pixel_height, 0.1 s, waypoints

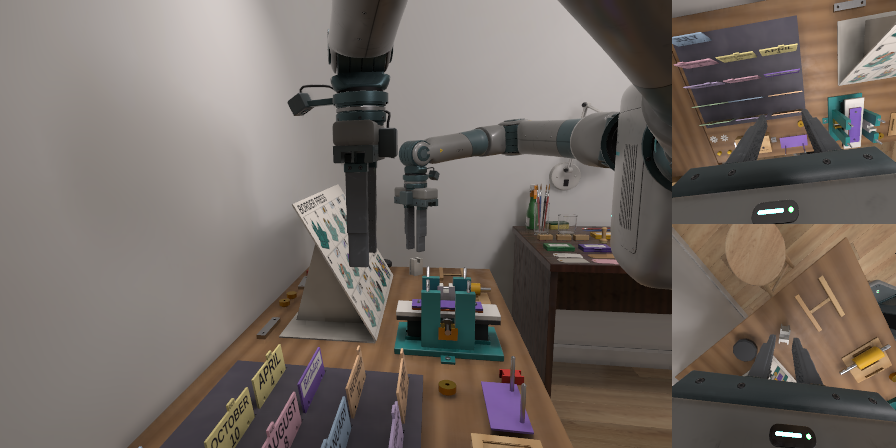R 215 279 1179, 0 100 0, 53 0 -85, 31. L 32 135 556, 0 100 0, 22 0 98, 65. Camera 363, -1 17 98, 100 3 0

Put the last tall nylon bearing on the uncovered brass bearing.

R415249073500501500500 L362249228500501499500
